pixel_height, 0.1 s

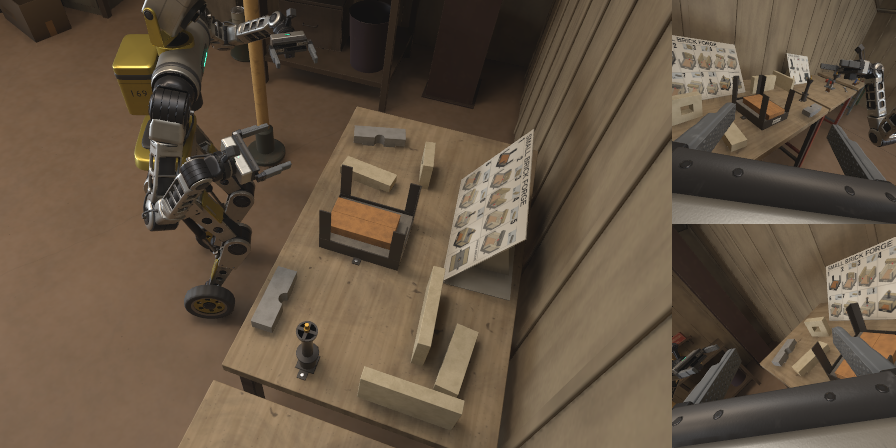R -126 857 939, 83 7 56, 52 31 -80, 110. L -94 900 1382, 32 7 -95, -95 -2 -32, 110. Base. Camera 1193, 3 78 63, 100 -3 0

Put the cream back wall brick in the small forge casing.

R274146336 L296060293 B501500498
